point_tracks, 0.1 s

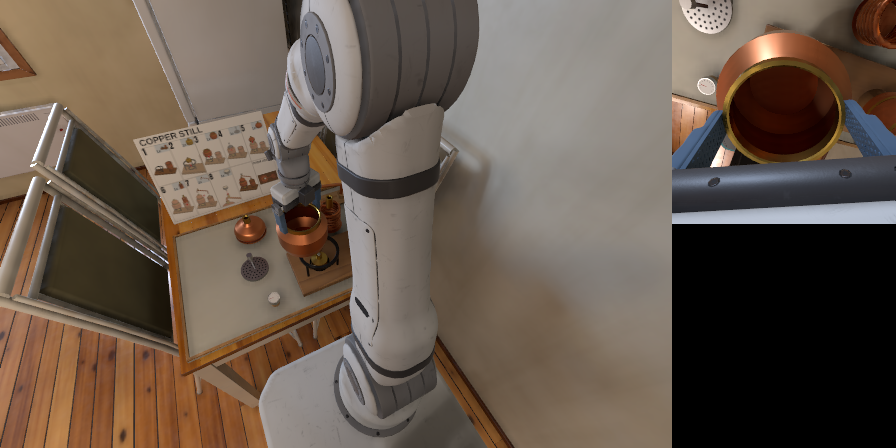R -91 -21 711, 0 64 77, 67 -57 48, 104. Camera 772, 0 -64 -77
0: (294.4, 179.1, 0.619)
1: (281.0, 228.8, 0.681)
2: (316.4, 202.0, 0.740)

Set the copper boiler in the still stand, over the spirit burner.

0: (309.2, 183.9, 0.625)
1: (296.2, 231.7, 0.690)
2: (327.6, 207.0, 0.744)
